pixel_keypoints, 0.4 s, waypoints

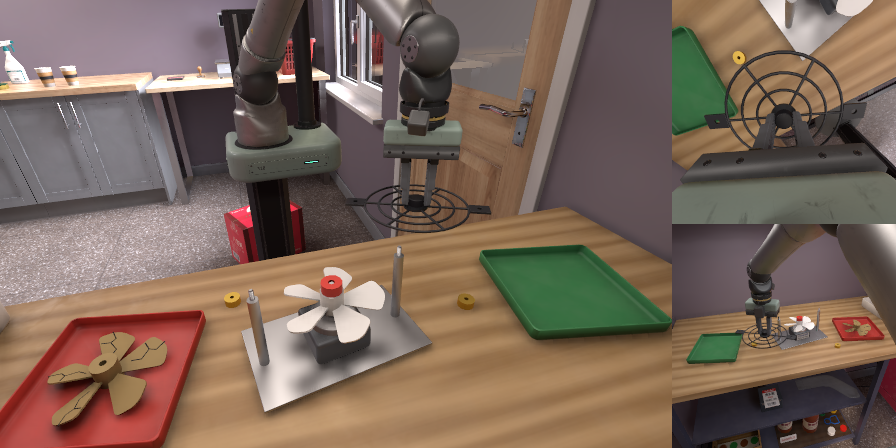R 133 -46 598, 4 86 50, -98 -7 19, 24. Base. Camera 1258, -3 -86 -50

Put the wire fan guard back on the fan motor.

R560328362563452386549453369 B500500500
